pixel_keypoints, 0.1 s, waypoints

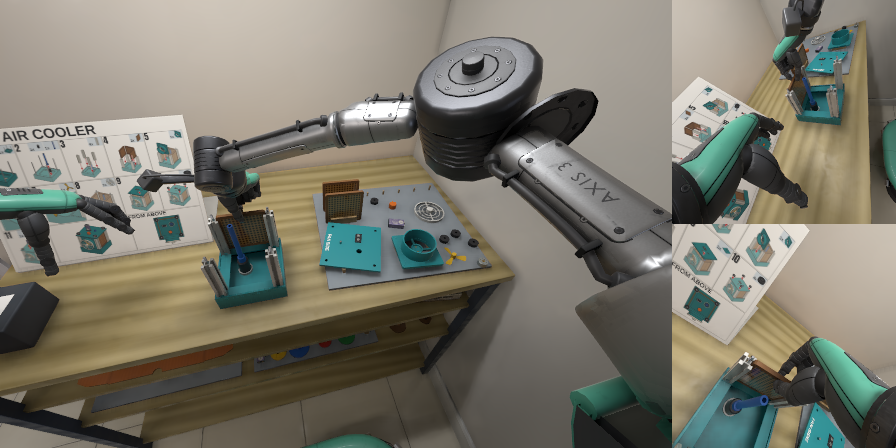R -211 -21 588, 0 69 72, -20 -71 68, 0, tips 17 38 124, 18 56 126, 6 45 63, -10 43 56, -22 41 51. L -429 40 465, 13 77 62, -59 56 -58, 96, tips 15 12 123, 21 -106 124, 4 -106 125, -13 -107 122, -28 -104 102. Base. Head -14 41. Camera 552, 1 -71 -70

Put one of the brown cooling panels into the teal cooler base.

R389424517406496510406484517t503514495i501486494m500500500r500499500l500500500 L199445498215565498290504499 B501500500 E505499
